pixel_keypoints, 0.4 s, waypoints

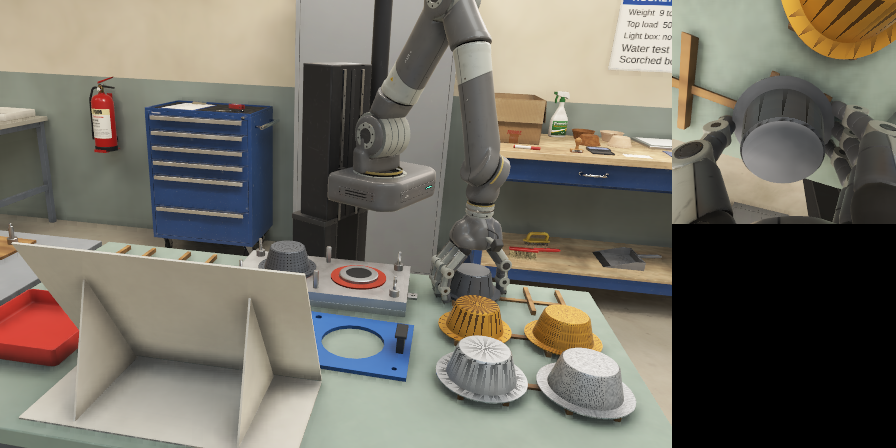R 310 145 1250, -3 95 32, -98 2 -17, 128, tips 0 -78 177, 30 68 179, 0 74 178, -30 68 179. Base. Camera 549, 4 -95 -32

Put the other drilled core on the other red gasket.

R638508495659579494605582495t500534501i500485501m500478501r500485501 B500500500
